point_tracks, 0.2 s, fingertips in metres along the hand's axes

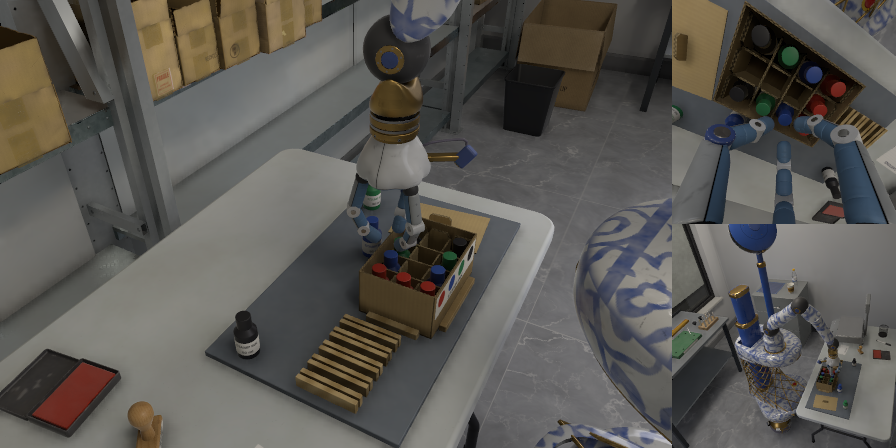R 75 12 782, 3 81 58, -51 51 -69, 27, tips 0 -22 147, 19 11 146, -18 11 146. Base. Camera 1147, -3 -81 -59
0: (392.7, 153.4, 0.712)
1: (397.9, 222.8, 0.798)
2: (382.6, 240.9, 0.765)
3 thumb: (0.000, -0.022, 0.147)
4 index: (0.019, 0.011, 0.146)
5 middle: (-0.018, 0.011, 0.146)
base: (0.000, 0.000, 0.000)

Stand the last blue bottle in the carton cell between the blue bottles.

0: (380.8, 139.0, 0.753)
1: (387.2, 206.2, 0.839)
2: (371.7, 223.3, 0.806)
5 middle: (-0.019, 0.011, 0.146)
